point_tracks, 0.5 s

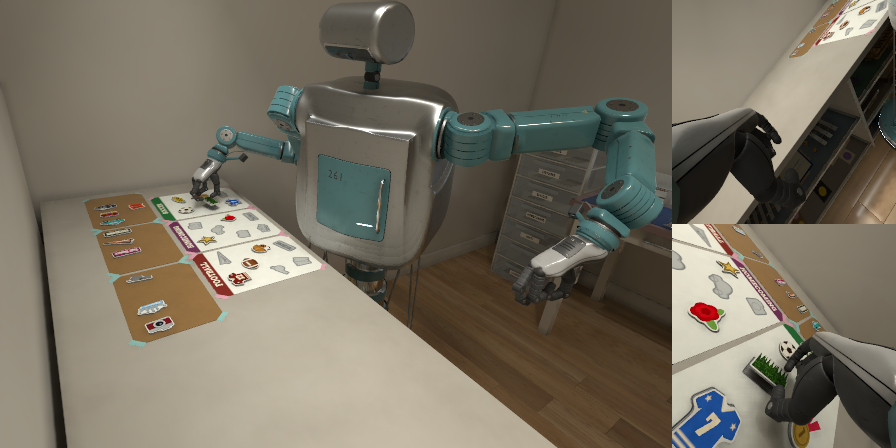R -433 -79 1355, -6 91 41, -64 28 -72, 15, tips 18 27 107, 17 68 108, 6 45 63. L 360 143 719, -7 91 42, 94 -8 33, 28, tips 16 -17 107, 16 -76 107, 6 -44 75. Base. Camera 535, 7 -91 -41
0: (203.1, 164.6, 1.305)
1: (210.2, 198.1, 1.367)
2: (201.2, 200.6, 1.343)
3: (0.018, 0.027, 0.107)
4: (0.017, 0.068, 0.108)
5: (0.006, 0.045, 0.063)
10: (557.5, 243.7, 0.669)
11: (547.7, 301.6, 0.727)
12: (526.6, 305.4, 0.711)
13: (0.016, -0.017, 0.107)
14: (0.016, -0.076, 0.107)
15: (0.006, -0.044, 0.075)
base: (0.000, 0.000, 0.000)

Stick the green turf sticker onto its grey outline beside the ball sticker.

0: (203.5, 171.3, 1.315)
1: (208.6, 204.8, 1.371)
2: (203.5, 206.3, 1.357)
3: (0.018, 0.039, 0.102)
4: (0.019, 0.055, 0.103)
5: (0.006, 0.045, 0.062)
10: (557.5, 243.7, 0.669)
11: (547.7, 301.5, 0.727)
12: (526.6, 305.4, 0.711)
13: (0.017, -0.017, 0.106)
14: (0.016, -0.077, 0.107)
